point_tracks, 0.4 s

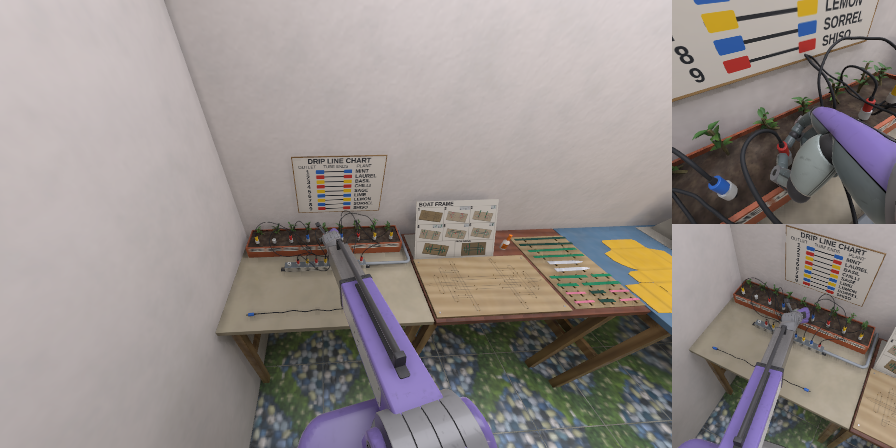R -62 70 1152, -56 30 77, 66 -40 64, 0, tips 19 37 104, 20 59 102, 7 33 70, -8 29 63, -17 31 56. Base. Camera 894, 0 -77 -64
0: (336.0, 230.2, 1.059)
1: (321.5, 237.5, 1.145)
2: (324.2, 235.8, 1.158)
3: (0.019, 0.037, 0.104)
4: (0.020, 0.059, 0.102)
5: (0.007, 0.033, 0.070)
6: (-0.008, 0.029, 0.063)
7: (-0.017, 0.031, 0.056)
base: (0.000, 0.000, 0.000)

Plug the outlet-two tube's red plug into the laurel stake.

0: (335.9, 230.8, 1.063)
1: (321.5, 238.2, 1.149)
2: (324.2, 236.5, 1.161)
3: (0.021, 0.061, 0.088)
4: (0.023, 0.040, 0.089)
6: (-0.008, 0.028, 0.062)
7: (-0.017, 0.031, 0.057)
